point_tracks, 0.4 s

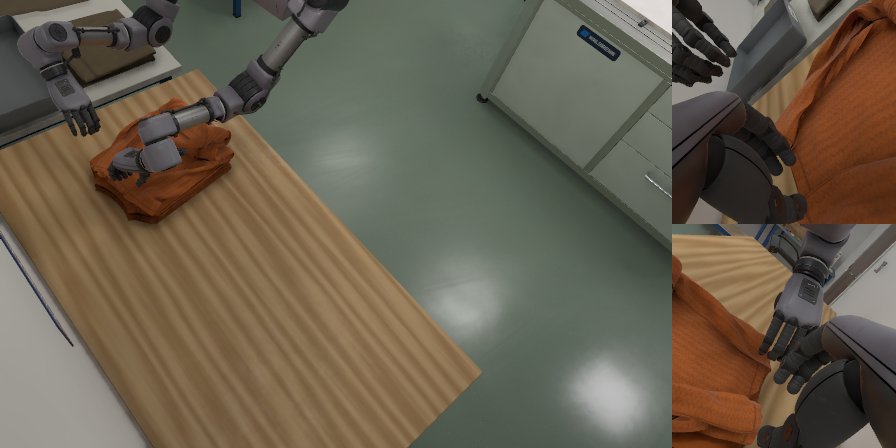R -678 -274 1432, -6 65 76, 71 56 -42, 40, tips 15 19 124, 23 74 125, 5 74 126, -13 75 122, -34 75 109. L -563 -128 1457, -34 58 74, 77 62 -14, 26, tips 15 -26 124, 22 -68 125, 5 -67 125, -13 -68 122, -32 -68 109. Base. Camera 1362, 16 -53 -84
0: (73.0, 85.7, 1.340)
1: (81.4, 117.5, 1.444)
2: (92.6, 128.1, 1.419)
3: (0.015, 0.019, 0.124)
4: (0.023, 0.074, 0.125)
5: (0.005, 0.074, 0.126)
6: (-0.013, 0.075, 0.122)
7: (-0.034, 0.075, 0.109)
10: (134.7, 147.2, 1.368)
11: (138.4, 181.9, 1.454)
12: (126.5, 171.7, 1.460)
13: (0.015, -0.026, 0.124)
14: (0.022, -0.068, 0.125)
15: (0.005, -0.067, 0.125)
16: (-0.013, -0.068, 0.122)
17: (-0.032, -0.068, 0.109)
base: (0.000, 0.000, 0.000)

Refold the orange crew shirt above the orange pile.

0: (73.1, 85.7, 1.340)
1: (81.5, 117.6, 1.444)
2: (92.7, 128.2, 1.419)
4: (0.023, 0.075, 0.125)
5: (0.005, 0.074, 0.125)
6: (-0.014, 0.075, 0.122)
10: (139.5, 146.7, 1.325)
11: (145.3, 179.8, 1.418)
12: (132.6, 169.4, 1.423)
14: (0.022, -0.067, 0.125)
16: (-0.013, -0.067, 0.122)
17: (-0.033, -0.068, 0.109)
